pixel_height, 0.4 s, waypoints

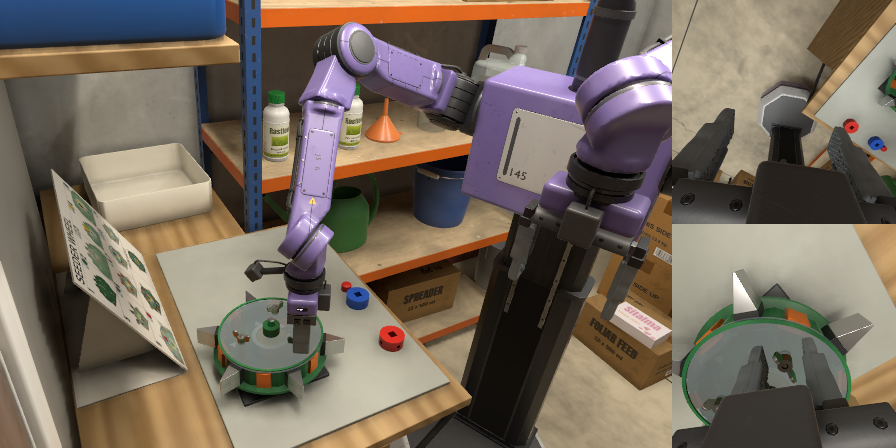R -16 665 692, 1 100 0, -1 0 -100, 36. L 282 348 467, 0 100 0, -79 0 61, 94. Base. Camera 770, 4 52 85, 100 -7 0

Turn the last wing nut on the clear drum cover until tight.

R306351106500477500500 L562284422 B500500500
